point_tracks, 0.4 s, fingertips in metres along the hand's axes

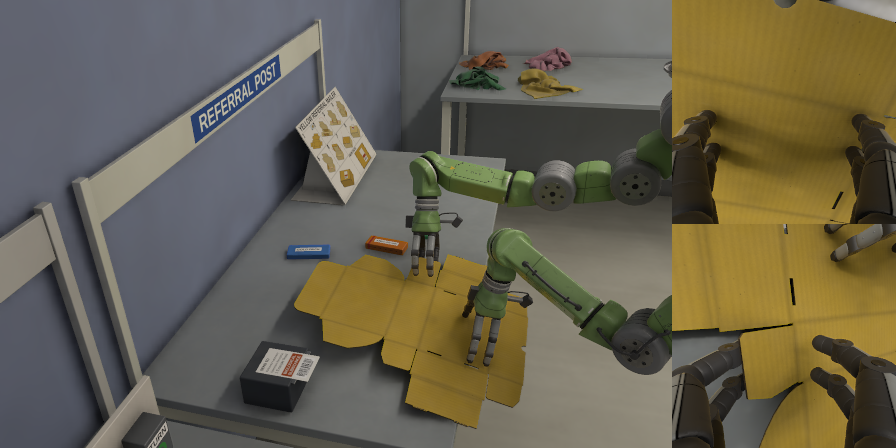R 229 114 1609, -1 100 8, -29 8 -95, 57, tips 18 -37 146, 18 36 147, -18 35 147, -18 -36 147. L 322 257 1447, -15 82 54, -10 53 -84, 126, tips 18 74 147, 18 -74 147, -18 -75 147, -18 74 146. Base. Camera 1763, -6 -87 -49
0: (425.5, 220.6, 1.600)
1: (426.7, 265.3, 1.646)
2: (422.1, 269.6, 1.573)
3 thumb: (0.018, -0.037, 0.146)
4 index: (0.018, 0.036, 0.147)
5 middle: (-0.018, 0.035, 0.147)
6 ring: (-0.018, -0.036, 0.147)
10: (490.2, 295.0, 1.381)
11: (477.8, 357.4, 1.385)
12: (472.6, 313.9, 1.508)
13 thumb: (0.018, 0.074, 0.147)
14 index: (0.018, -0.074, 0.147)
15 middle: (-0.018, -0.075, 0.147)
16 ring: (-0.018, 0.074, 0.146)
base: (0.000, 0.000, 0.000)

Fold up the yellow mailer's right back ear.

0: (418.1, 224.3, 1.555)
1: (420.7, 268.3, 1.609)
2: (415.6, 275.2, 1.540)
3 thumb: (0.018, -0.033, 0.146)
5 middle: (-0.018, 0.036, 0.147)
10: (480.7, 298.2, 1.392)
11: (478.6, 360.7, 1.393)
12: (473.2, 321.3, 1.511)
13 thumb: (0.019, 0.066, 0.150)
14 index: (0.018, -0.070, 0.148)
15 middle: (-0.018, -0.068, 0.149)
16 ring: (-0.018, 0.067, 0.149)
